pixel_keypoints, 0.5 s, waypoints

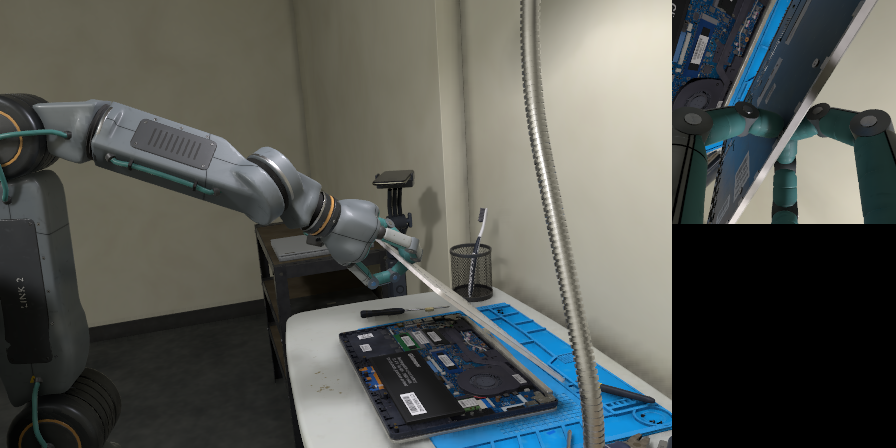R 109 55 878, 80 41 44, 50 -86 -10, 0, tips 0 -9 132, 5 4 132, -5 4 132. Camera 442, -9 -97 -23

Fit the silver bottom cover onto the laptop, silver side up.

R500517498560579498572548496t500518485i478487476m523486475
